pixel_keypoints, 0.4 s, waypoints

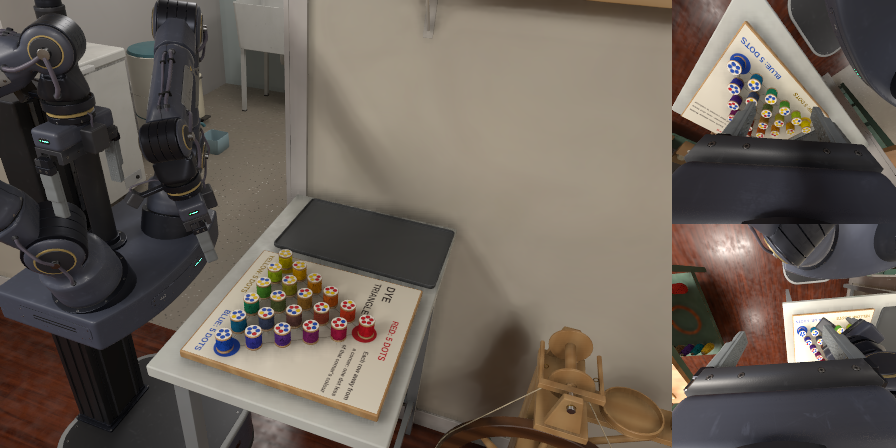R -384 -52 822, -4 84 55, 34 -50 79, 110. L -251 36 1017, 16 78 60, -39 -51 77, 80. Base. Camera 791, 4 -84 -55

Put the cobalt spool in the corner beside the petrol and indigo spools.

done
